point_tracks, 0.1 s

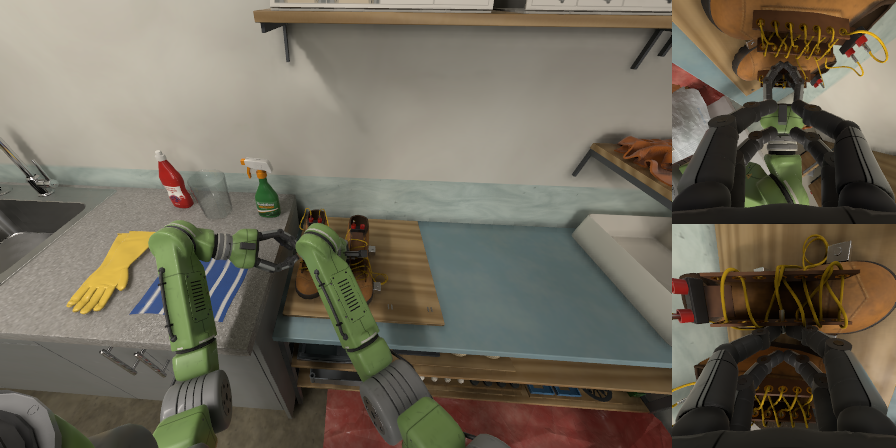R 16 106 771, 21 24 95, -1 97 -24, 4, tips 18 -10 146, 18 9 147, -18 5 149, -18 -7 148. L -116 73 654, 84 14 52, 1 -97 24, 15, tips 19 15 146, 18 -15 146, -18 -15 147, -18 15 147. Base. Camera 723, 1 -74 -67
0: (331.4, 252.7, 0.658)
1: (340.2, 253.9, 0.774)
2: (340.1, 261.7, 0.769)
3: (0.018, -0.010, 0.146)
4: (0.018, 0.009, 0.147)
5: (-0.018, 0.005, 0.149)
6: (-0.018, -0.007, 0.148)
10: (241.9, 247.4, 0.592)
11: (290.4, 244.7, 0.658)
12: (289.7, 258.1, 0.650)
13: (0.019, 0.015, 0.146)
14: (0.018, -0.015, 0.146)
15: (-0.018, -0.015, 0.147)
16: (-0.018, 0.015, 0.147)
base: (0.000, 0.000, 0.000)

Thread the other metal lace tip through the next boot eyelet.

0: (331.7, 252.6, 0.657)
1: (340.4, 254.4, 0.774)
2: (340.4, 261.0, 0.769)
3: (0.018, -0.002, 0.143)
4: (0.018, -0.003, 0.142)
5: (-0.018, -0.009, 0.141)
6: (-0.018, 0.006, 0.141)
10: (241.9, 247.4, 0.591)
11: (290.4, 244.7, 0.658)
12: (289.7, 258.1, 0.650)
13: (0.018, 0.016, 0.147)
15: (-0.018, -0.014, 0.147)
16: (-0.018, 0.014, 0.146)
